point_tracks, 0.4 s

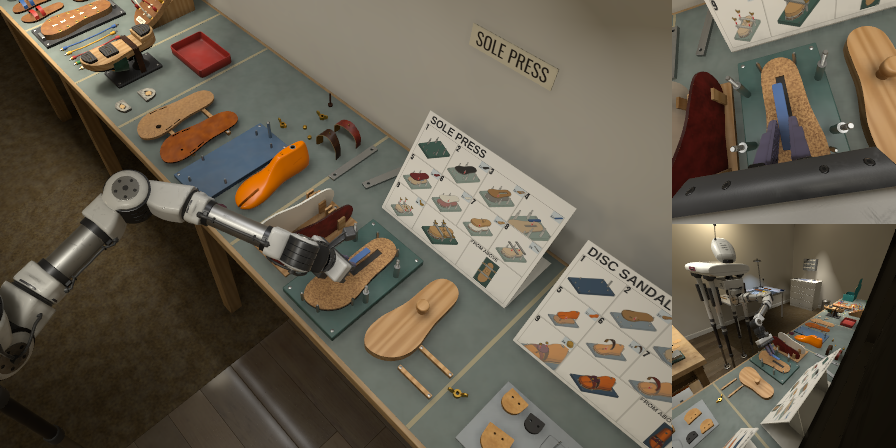R 27 92 1317, 45 15 88, 67 60 -44, 15. Base. Camera 2043, -1 -59 -80
0: (322.7, 256.9, 1.211)
1: (341.4, 257.3, 1.325)
2: (351.2, 266.4, 1.309)
base: (0.000, 0.000, 0.000)

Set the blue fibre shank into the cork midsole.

0: (323.3, 260.0, 1.217)
1: (343.9, 262.0, 1.327)
2: (349.7, 267.4, 1.318)
